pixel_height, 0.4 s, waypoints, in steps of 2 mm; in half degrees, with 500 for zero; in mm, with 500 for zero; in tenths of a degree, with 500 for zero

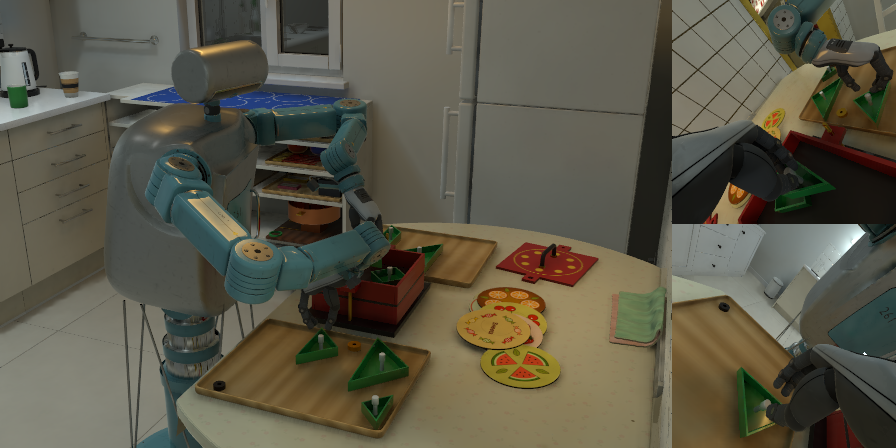R -38 775 1472, 1 100 0, -92 0 40, 21, tips 15 29 124, 24 65 125, 7 65 125. L 66 689 1696, 2 100 -2, -67 3 74, 4, tips 15 -37 124, 25 -54 126, 6 -57 125. Base. Camera 1614, 0 35 94, 100 1 0

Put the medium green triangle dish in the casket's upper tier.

R320331408500500500501t500500500i500500500m500500500 L364251454495496502496t501493498i499505498m500503499 B500500500
